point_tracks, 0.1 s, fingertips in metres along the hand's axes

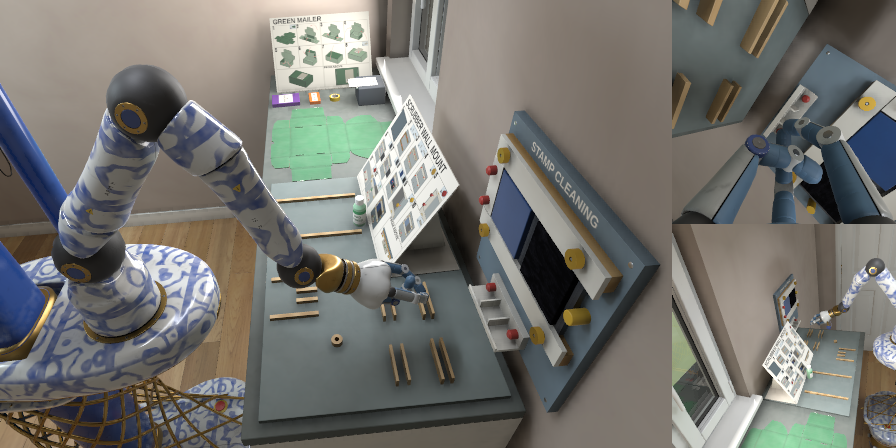R 157 134 801, 87 26 42, 46 -74 -49, 13, tips 0 28 101, 5 4 145, -8 4 147. Base. Camera 801, -4 -74 -67
0: (364.8, 280.7, 0.750)
1: (412.7, 299.1, 0.809)
2: (422.5, 287.6, 0.793)
3 thumb: (0.000, 0.028, 0.101)
4 index: (0.005, 0.004, 0.145)
5 middle: (-0.008, 0.004, 0.147)
base: (0.000, 0.000, 0.000)

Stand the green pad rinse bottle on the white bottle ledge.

0: (345.6, 263.1, 0.777)
1: (391.2, 281.6, 0.842)
2: (399.9, 270.8, 0.827)
3 thumb: (0.000, 0.028, 0.102)
4 index: (0.004, 0.005, 0.145)
5 middle: (-0.006, 0.003, 0.145)
